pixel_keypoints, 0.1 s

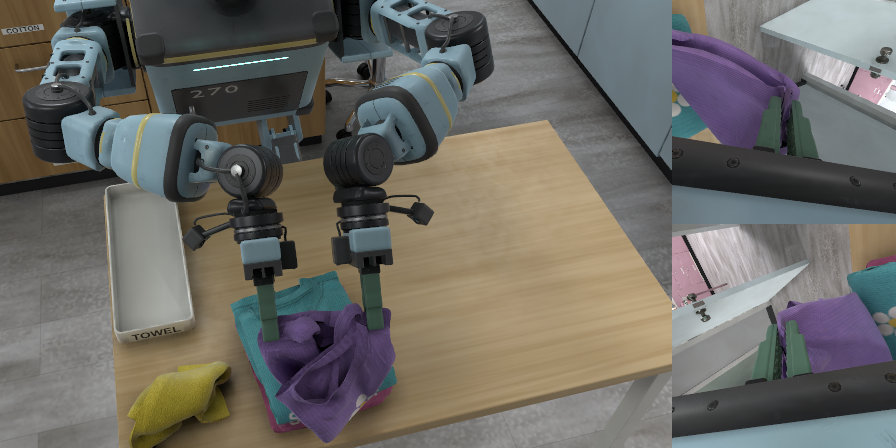R -85 139 946, 12 99 2, -11 0 99, 7. L 50 125 960, 10 99 2, 11 0 -99, 8. Base. Camera 1828, 1 -66 -75

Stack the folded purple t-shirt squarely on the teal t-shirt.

R427523504432662506433658501 L532517496536655498535651493 B500500500
